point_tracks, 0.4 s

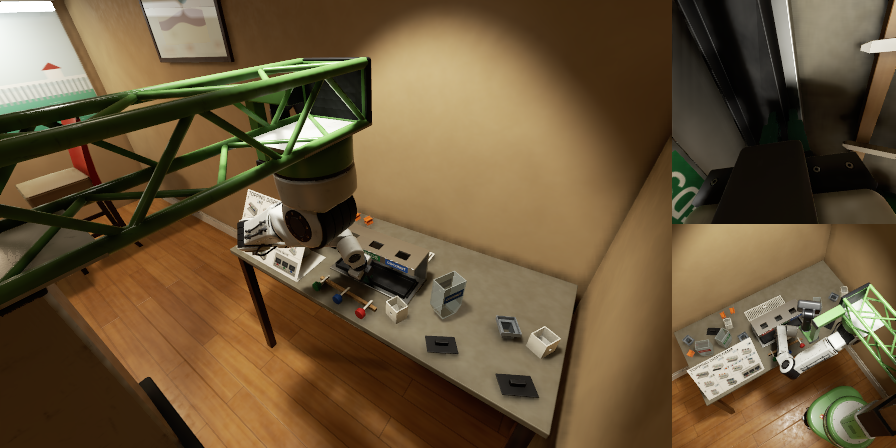R 126 215 1202, 33 55 77, -53 78 -33, 15. Base. Camera 890, -8 -83 -55
0: (358.1, 263.2, 1.110)
1: (368.4, 272.9, 1.208)
2: (364.2, 280.2, 1.196)
base: (0.000, 0.000, 0.000)

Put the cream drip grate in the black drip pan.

0: (351.5, 251.7, 1.044)
1: (365.4, 258.9, 1.148)
2: (355.9, 274.7, 1.125)
